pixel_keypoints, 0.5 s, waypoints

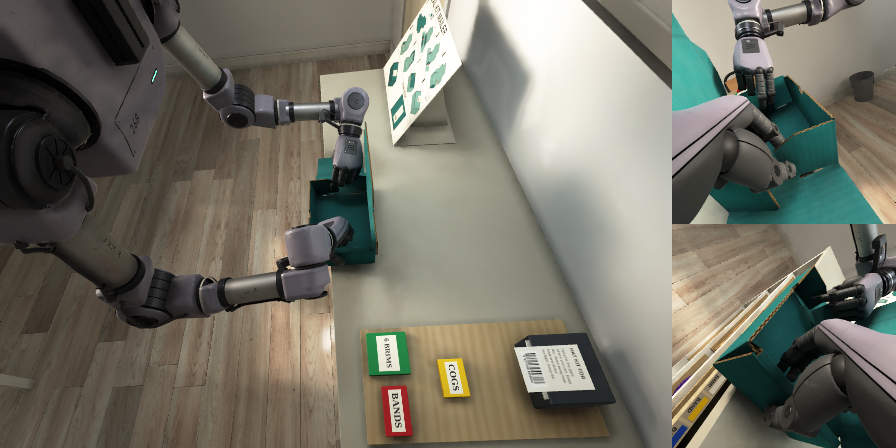R 10 68 816, 42 55 72, -4 -78 62, 37, tips 15 21 124, 23 73 126, 5 73 125, -11 40 66, -27 37 59. L -3 -109 935, -20 73 66, -2 -68 74, 0, tips 15 -43 124, 21 -55 125, 5 -43 71, -11 -40 62, -28 -40 53. Base. Camera 1559, -8 -55 -83

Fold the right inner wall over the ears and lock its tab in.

R480499501503552504501527498t500501500i500499500m500501500r500500499l500500500 L504391520497443519497451512t503481492i499520491m500500494r500499494l500499498 B500500500
